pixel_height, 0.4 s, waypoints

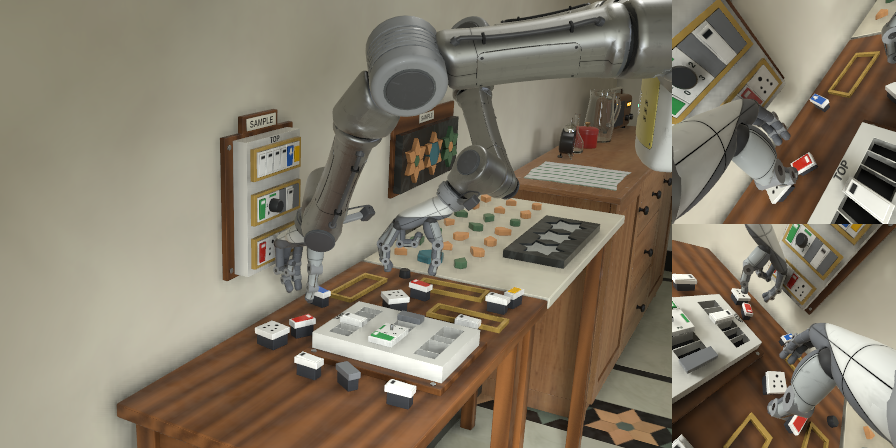R 157 543 1511, -5 100 0, -98 -5 20, 68, tips 12 9 134, 25 93 135, 7 93 135, -11 43 71. L -51 555 1410, 0 100 -1, 54 -1 -84, 45, tips 14 -20 134, 26 -81 135, 7 -82 135, -10 -43 71. Camera 647, 1 29 96, 100 -2 0

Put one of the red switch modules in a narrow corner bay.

R420255093498553495501t500500500m500500500r500500499 L301294080501500500500t500500500m500500500r500500500
